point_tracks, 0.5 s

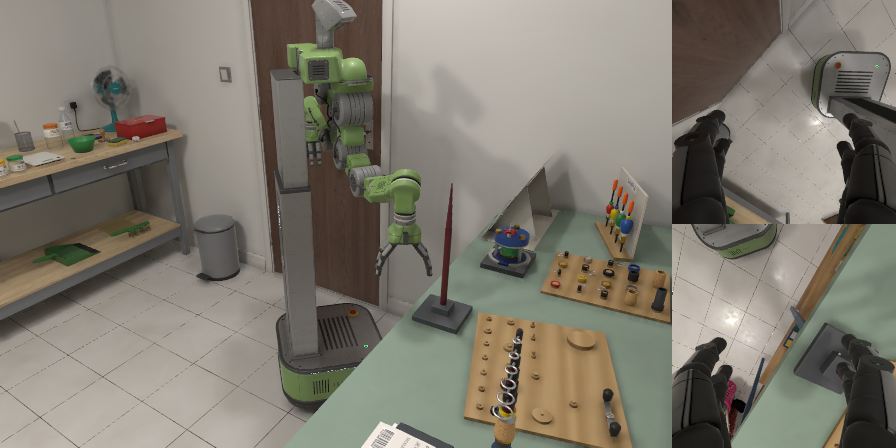R 194 129 1426, 3 91 41, 100 -1 -7, 126, tips 18 -72 146, 18 73 147, -18 72 147, -18 -72 147. L -108 -312 2386, 3 91 41, 19 40 -90, 126, tips 18 74 147, 18 -74 147, -18 -74 147, -18 74 147. Base. Camera 820, -3 -91 -41
0: (403.5, 230.1, 1.376)
1: (377.0, 267.8, 1.431)
2: (428.2, 267.9, 1.421)
3: (0.018, -0.072, 0.146)
4: (0.018, 0.073, 0.147)
5: (-0.018, 0.072, 0.147)
6: (-0.018, -0.072, 0.147)
10: (311.3, 133.5, 2.336)
11: (314.8, 162.5, 2.320)
12: (310.2, 153.9, 2.451)
13: (0.018, 0.074, 0.147)
14: (0.018, -0.074, 0.147)
15: (-0.018, -0.074, 0.147)
16: (-0.018, 0.074, 0.147)
base: (0.000, 0.000, 0.000)

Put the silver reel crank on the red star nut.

0: (403.7, 229.0, 1.379)
1: (377.2, 266.7, 1.433)
2: (428.3, 266.8, 1.423)
6: (-0.018, -0.073, 0.147)
10: (311.6, 133.6, 2.340)
11: (315.0, 162.5, 2.324)
12: (310.4, 154.1, 2.455)
base: (-0.022, -0.037, 0.001)
